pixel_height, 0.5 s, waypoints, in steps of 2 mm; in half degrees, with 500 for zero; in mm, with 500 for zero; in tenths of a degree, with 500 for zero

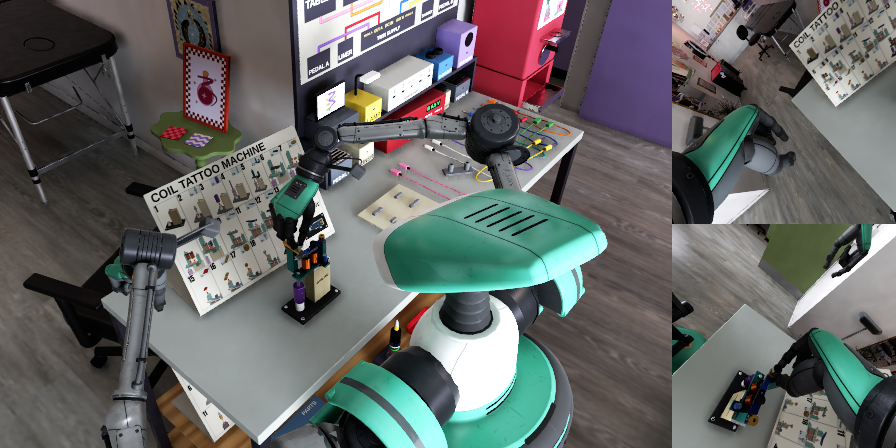R -82 839 935, -1 100 -4, -65 -4 -76, 2, tips 14 34 124, 16 58 126, 7 45 72, -10 41 65, -21 40 57. L -308 751 694, 0 100 0, 61 0 -79, 10, tips 15 -29 124, 15 -64 126, 7 -44 74, -10 -40 66, -21 -39 59. Base. Camera 1950, 0 65 76, 100 0 0

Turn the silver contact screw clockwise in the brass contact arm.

R297241555500500500507t493496500i507504500m500500499r500500500l500500500 L153297600500500500499t500500500i500500500m499501500r500499500l500500500 B500500500
